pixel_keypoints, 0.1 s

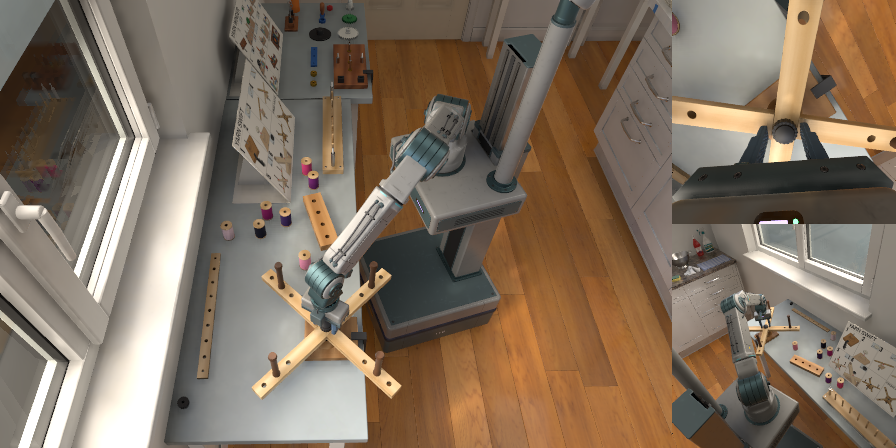R -27 259 1325, -1 61 79, 86 41 -31, 45. Base. Camera 2065, 0 -61 -79

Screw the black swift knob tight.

R488614500485645495493652505 B500500500
